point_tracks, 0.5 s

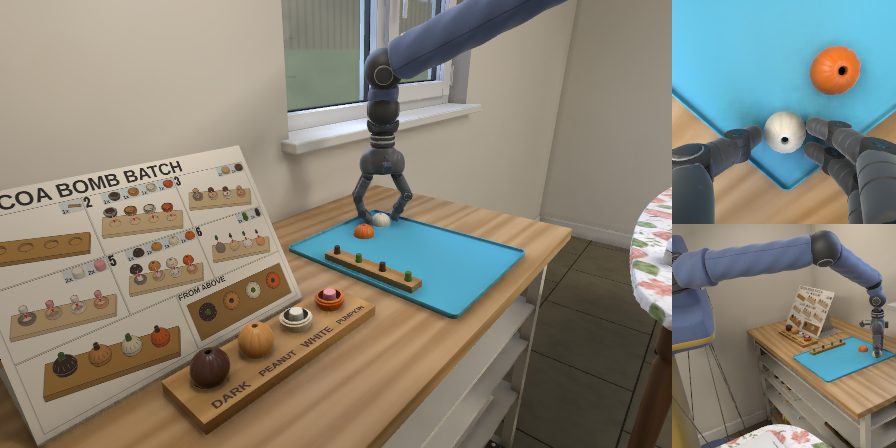R 118 -27 1093, 2 93 37, -100 3 0, 47, tips 0 -35 177, 15 34 178, -15 35 178. Base. Camera 415, -1 -93 -37
0: (381.1, 167.8, 1.048)
1: (393.1, 212.4, 1.093)
2: (367.3, 213.1, 1.093)
3: (0.000, -0.035, 0.177)
4: (0.015, 0.034, 0.178)
5: (-0.015, 0.035, 0.178)
base: (0.000, 0.000, 0.000)

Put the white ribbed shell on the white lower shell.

0: (381.4, 169.4, 1.049)
1: (388.4, 214.1, 1.094)
2: (372.0, 214.4, 1.094)
3: (0.000, -0.027, 0.176)
4: (0.015, 0.028, 0.177)
5: (-0.015, 0.028, 0.177)
